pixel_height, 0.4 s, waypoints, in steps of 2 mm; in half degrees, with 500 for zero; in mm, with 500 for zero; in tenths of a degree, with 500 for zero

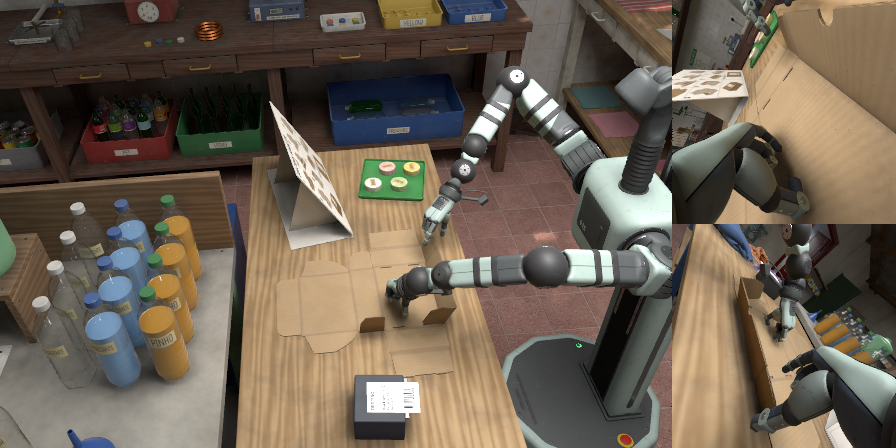R 219 1181 1289, -14 98 -14, -70 -20 -68, 44, tips 13 1 106, 13 77 106, 5 37 62, -8 33 55. L 105 1249 1098, -13 99 -7, 32 -2 -95, 25, tips 13 -13 91, 14 -65 90, 5 -37 63, -9 -34 55. Base. Camera 2069, -3 65 76, 100 5 0

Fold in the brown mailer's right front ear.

R431241435500502500496t500503491i500496490m500500501r500500501 L398310400497500498509t502502501i497485505r500500500 B500500500
